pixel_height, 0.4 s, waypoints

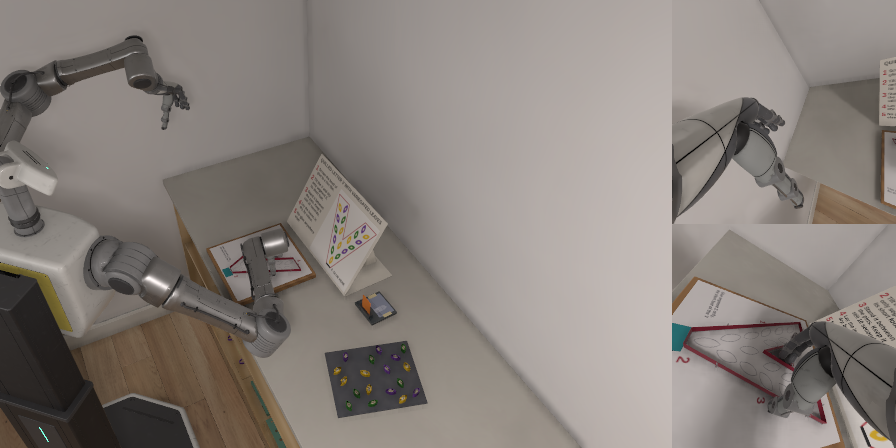R -198 1511 1433, -4 100 0, -5 0 100, 67, tips 12 8 134, 25 91 136, 7 92 135, -11 44 66. L -490 1054 1631, 0 100 0, -29 0 -96, 104, tips 9 10 133, 25 -112 135, 6 -113 135, -11 -113 131. Base. Camera 1547, 1 68 73, 100 -1 0

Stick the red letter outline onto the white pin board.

R271260045500500500503t500501500i500502500m500505501r500499505 L175115493500500500500 B500500500
